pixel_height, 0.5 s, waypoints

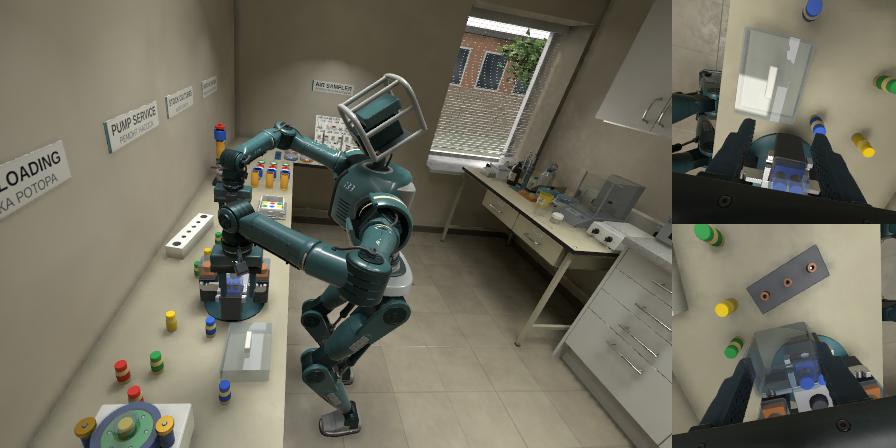R -267 548 949, 0 100 1, 99 0 11, 58. L -162 547 606, 1 100 1, -99 1 -13, 54. Base. Camera 762, 7 48 88, 99 -14 0

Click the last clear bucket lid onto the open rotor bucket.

R237233207499498500492 L237290215 B500500500
